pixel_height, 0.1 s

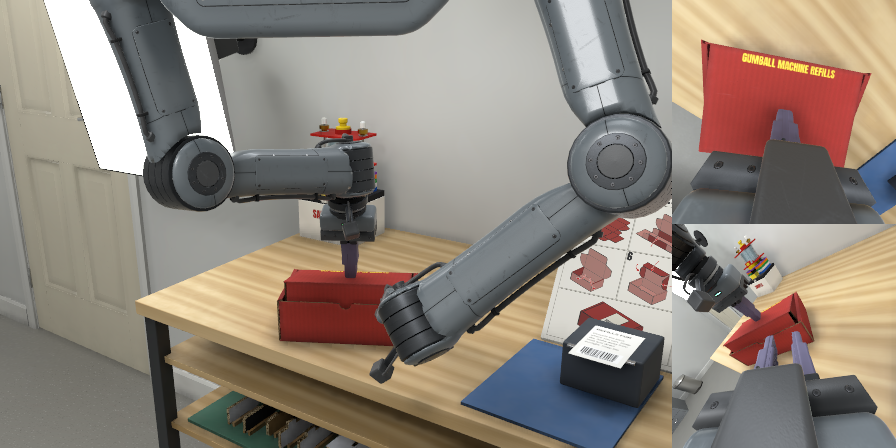R 99 453 1027, -1 22 98, 93 37 -8, 24. L 17 471 1217, 3 98 21, 99 0 -15, 0. Base. Camera 588, -1 30 95, 100 2 0

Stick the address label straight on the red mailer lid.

R440310136508513531500 L350276103500500500501 B500500500
